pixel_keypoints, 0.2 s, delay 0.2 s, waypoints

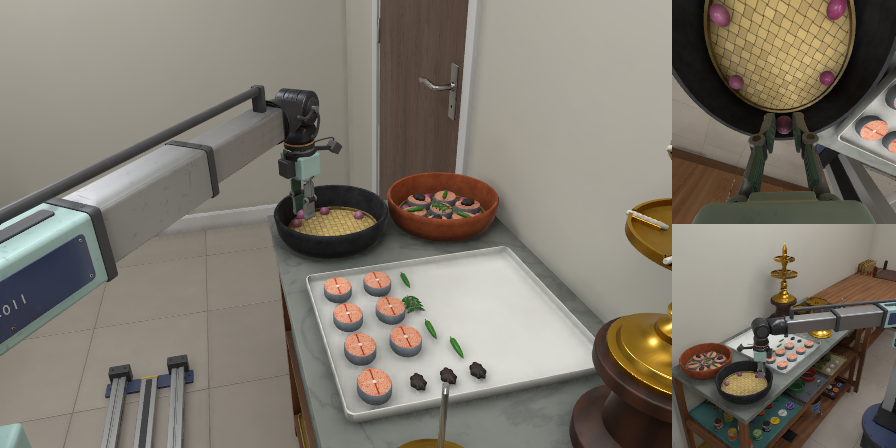R -70 -32 1198, 4 87 48, 67 34 -66, 22. Base. Camera 647, -3 -87 -48

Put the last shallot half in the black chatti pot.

R463412509461483507471491511 B500500500
